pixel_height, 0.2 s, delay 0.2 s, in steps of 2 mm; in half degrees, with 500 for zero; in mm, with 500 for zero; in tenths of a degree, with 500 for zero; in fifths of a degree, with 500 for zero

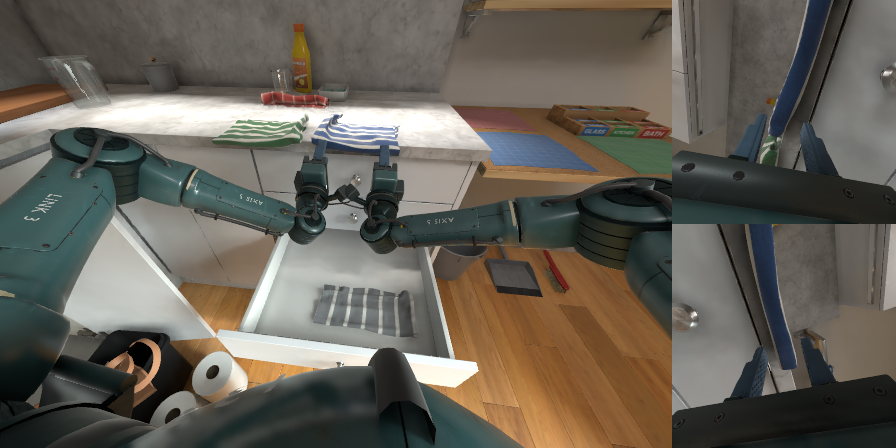R 112 243 501, 13 -27 95, -3 -96 -27, 42. L -32 238 520, 12 -27 95, 2 96 27, 42. Base. Head 12 42. Camera 1143, 0 67 74, 100 0 0

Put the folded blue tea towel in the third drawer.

R381155451499500500500 L322150453500500500500 E501500
